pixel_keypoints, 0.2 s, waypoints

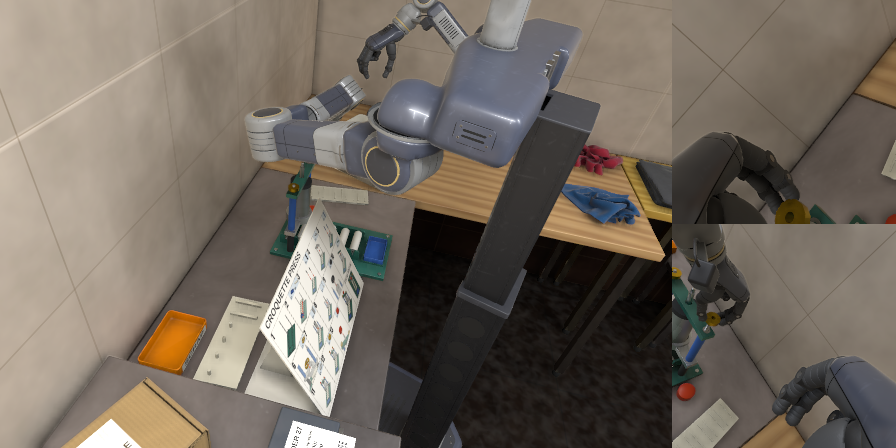R 118 -444 1360, -10 77 63, -97 7 -25, 42, tips 15 18 125, 24 76 125, 7 75 125, -10 41 66, -22 39 59. L -75 -213 1309, -9 77 64, 83 41 -37, 21, tips 16 -28 124, 23 -64 125, 6 -63 125, -10 -42 56, -22 -42 51. Base. Camera 1744, 10 -77 -63

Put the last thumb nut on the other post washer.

R546212500550275501528274499t500500500i500500501m500500500r500500500l500500500 L475332503477392505469387501t502481494i499510497m500508496r500500500l501501500 B500500500
